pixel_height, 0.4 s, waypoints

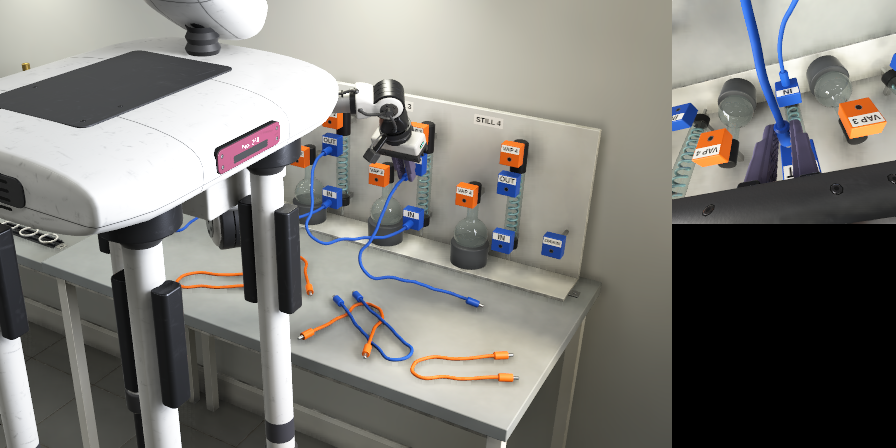R 163 753 1778, 23 90 37, -85 0 52, 14. Base. Camera 999, 0 44 90, 100 -1 0

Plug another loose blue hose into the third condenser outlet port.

R405173246500500500486 B500500500
